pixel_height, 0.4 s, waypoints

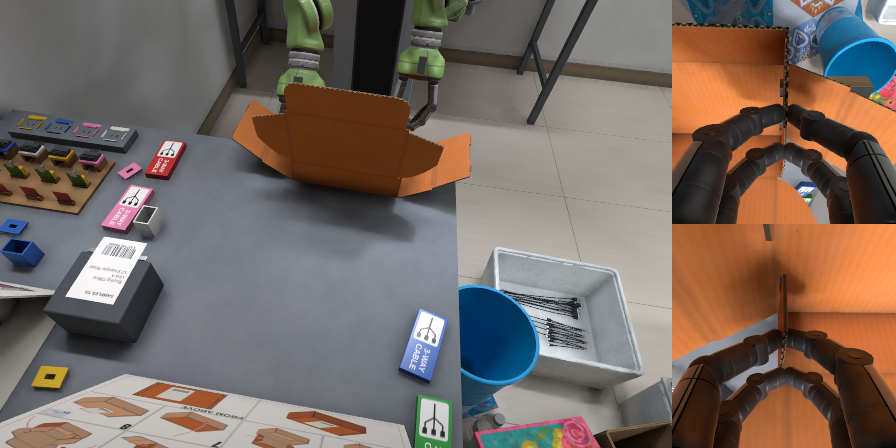R -62 558 638, -9 83 -55, 99 0 -15, 0, tips 18 -6 145, 18 5 146, -18 5 145, -18 -4 145. L 177 541 705, -8 91 -42, 98 0 -19, 0, tips 19 7 146, 18 -6 146, -18 -5 146, -18 6 146. Base. Camera 634, 3 79 62, 100 -3 0

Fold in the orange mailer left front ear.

R296149066503500500500t500529480i500456463m500458464r500542464 L407138081t500468477i500543464m500544462r500457463
